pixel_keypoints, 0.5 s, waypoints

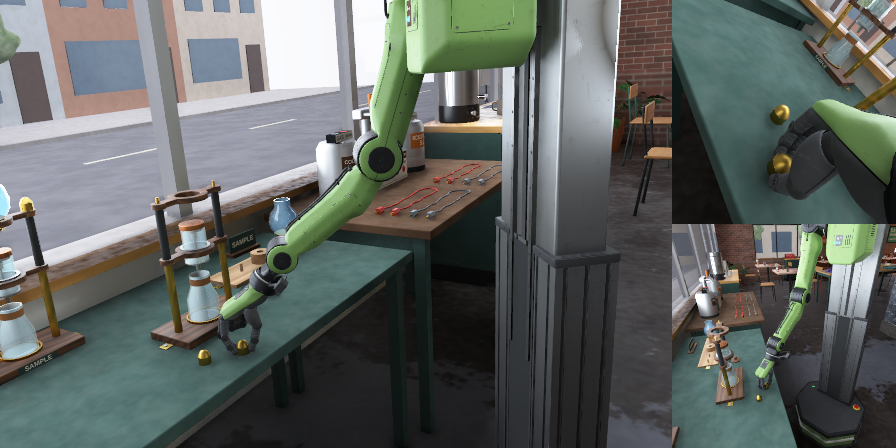R -202 264 1231, 7 96 28, -100 8 -3, 19, tips 16 28 124, 23 63 125, 7 61 126, -10 41 61. Base. Camera 595, -7 -96 -28

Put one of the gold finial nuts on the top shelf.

R398592496410668496399670496t501515496i499494499m499492497r500501496 B500500500
